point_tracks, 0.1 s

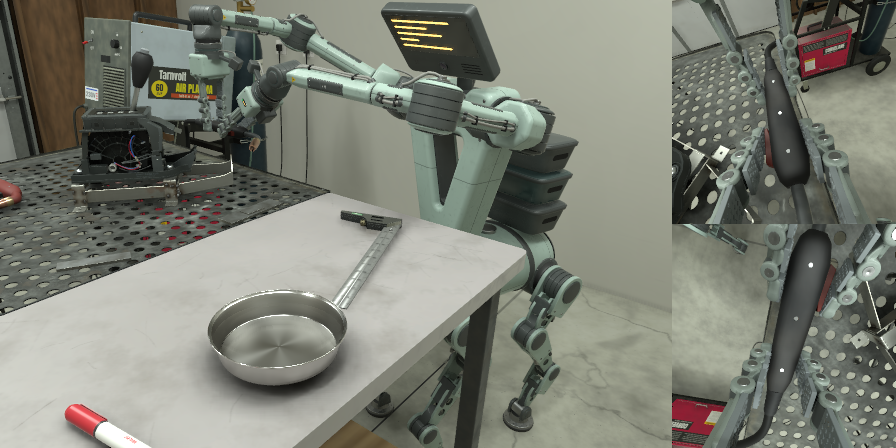R -299 -251 1337, -1 92 39, -65 29 -70, 28. L -243 -226 1289, -57 32 76, 71 -26 65, 40. Camera 400, 1 -92 -39
0: (209.3, 70.6, 1.290)
1: (221.0, 119.5, 1.354)
2: (205.2, 122.5, 1.320)
10: (255.7, 103.1, 1.198)
11: (242.8, 125.8, 1.309)
12: (221.6, 129.5, 1.270)

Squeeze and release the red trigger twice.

0: (209.5, 69.5, 1.289)
1: (216.7, 119.3, 1.342)
2: (210.1, 120.6, 1.328)
10: (256.2, 103.3, 1.199)
11: (241.7, 125.9, 1.306)
12: (223.8, 129.1, 1.274)
